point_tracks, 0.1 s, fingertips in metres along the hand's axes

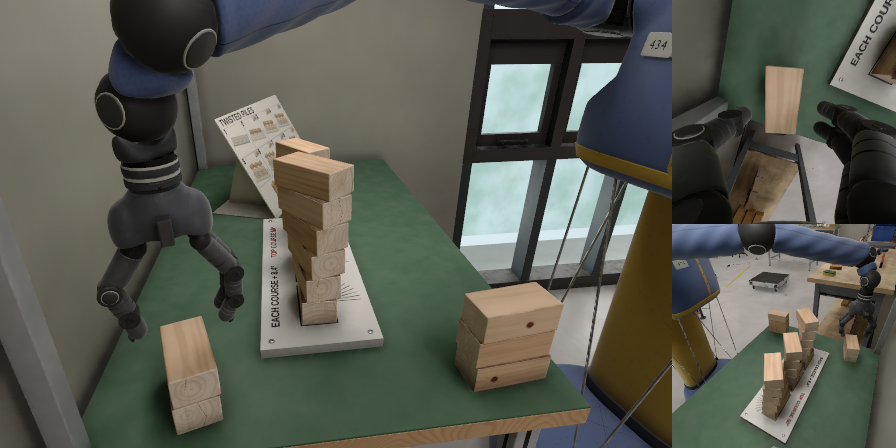R -200 115 549, 1 90 44, 90 -20 39, 86, tips 0 -55 177, 15 53 179, -15 53 178. Base. Camera 486, 0 -90 -43
0: (163.3, 228.7, 0.497)
1: (136.7, 323.1, 0.529)
2: (221.7, 300.4, 0.570)
3 thumb: (0.000, -0.055, 0.177)
4 index: (0.015, 0.053, 0.179)
5 middle: (-0.015, 0.053, 0.178)
base: (0.000, 0.000, 0.000)

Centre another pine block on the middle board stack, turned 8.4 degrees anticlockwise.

0: (163.2, 236.3, 0.499)
1: (135.8, 329.7, 0.531)
2: (220.7, 307.0, 0.572)
5 middle: (-0.015, 0.054, 0.178)
